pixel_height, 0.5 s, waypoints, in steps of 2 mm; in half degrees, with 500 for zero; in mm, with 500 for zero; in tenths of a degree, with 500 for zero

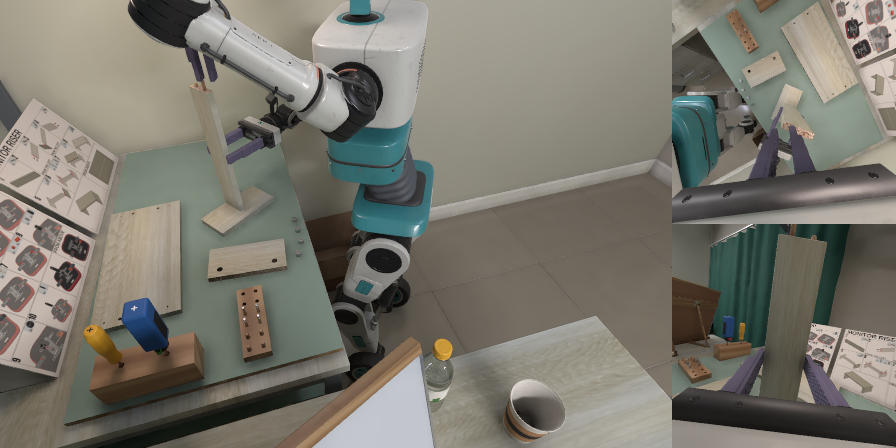R -331 561 875, -63 -1 -78, -78 0 63, 70. L -308 339 858, 0 100 0, -99 0 12, 20. Base. Camera 1534, -3 69 72, 100 4 0

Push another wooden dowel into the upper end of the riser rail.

R220153487500500500490 L209087582500500500500 B500500500
